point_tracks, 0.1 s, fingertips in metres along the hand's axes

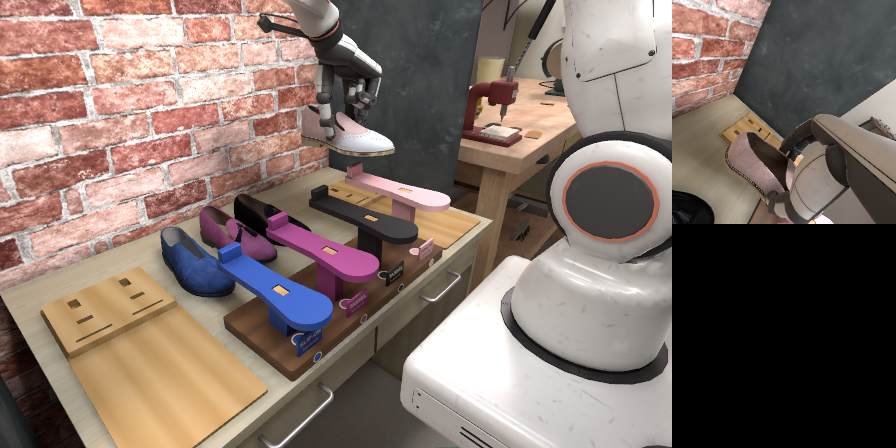R 12 -213 873, 1 89 46, 58 -38 72, 61, tips 21 26 176, 34 107 178, 9 109 178, -14 60 80, -31 60 73. Base. Camera 495, 0 -88 -48
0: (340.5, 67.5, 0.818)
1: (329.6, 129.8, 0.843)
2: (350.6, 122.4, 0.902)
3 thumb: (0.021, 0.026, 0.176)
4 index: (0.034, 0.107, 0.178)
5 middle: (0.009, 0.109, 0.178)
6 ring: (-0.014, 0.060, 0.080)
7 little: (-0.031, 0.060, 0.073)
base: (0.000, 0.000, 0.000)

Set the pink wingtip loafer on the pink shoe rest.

0: (366.6, 71.3, 0.785)
1: (356.3, 135.2, 0.816)
2: (373.6, 128.8, 0.863)
3 thumb: (0.024, 0.050, 0.171)
4 index: (0.033, 0.095, 0.176)
5 middle: (0.008, 0.097, 0.175)
6 ring: (-0.015, 0.060, 0.079)
